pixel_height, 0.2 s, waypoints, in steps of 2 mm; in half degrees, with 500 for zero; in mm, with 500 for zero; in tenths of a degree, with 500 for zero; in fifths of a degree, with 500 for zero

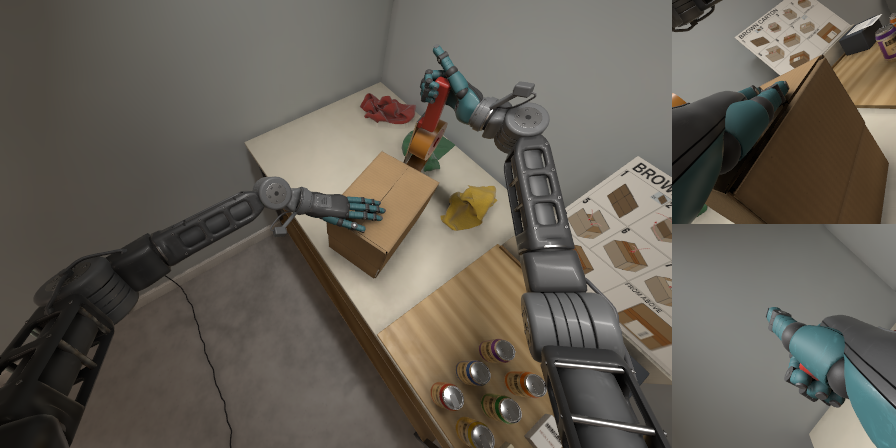R 163 361 516, -100 4 6, 6 3 100, 0, tips 66 95 80, 21 44 75, 5 43 72, -12 45 73. L 24 634 333, 34 94 3, -94 35 -4, 31, tips 56 -103 75, 27 -144 95, 5 -154 101, -17 -145 97. Base. Head 10 62. Camera 1598, 0 88 47, 100 0 0

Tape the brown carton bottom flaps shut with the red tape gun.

R409088622497500501500t499500500i500501496m500501496r500500497 L342229474497500509485t500499500i500504504m497525521r500504504
